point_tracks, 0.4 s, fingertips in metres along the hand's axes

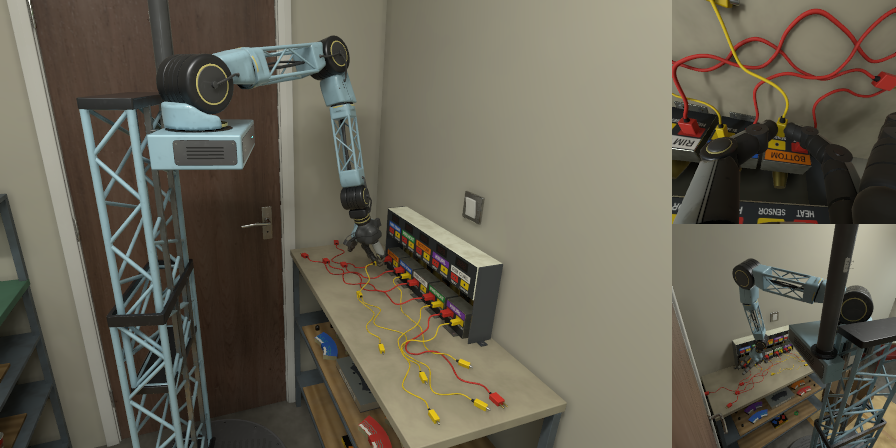R 150 133 1562, 30 81 50, -52 -30 80, 7, tips 0 -20 176, 30 126 156, 0 10 176, -30 126 156. Base. Camera 737, 2 -94 -34
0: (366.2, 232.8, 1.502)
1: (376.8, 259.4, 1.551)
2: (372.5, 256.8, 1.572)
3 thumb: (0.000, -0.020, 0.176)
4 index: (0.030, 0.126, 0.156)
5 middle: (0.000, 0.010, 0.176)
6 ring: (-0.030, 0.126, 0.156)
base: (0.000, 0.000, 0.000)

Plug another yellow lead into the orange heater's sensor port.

0: (370.3, 234.9, 1.526)
1: (380.6, 261.2, 1.573)
2: (378.0, 259.2, 1.590)
3 thumb: (0.000, 0.000, 0.168)
5 middle: (0.000, -0.022, 0.157)
6 ring: (-0.030, 0.126, 0.155)
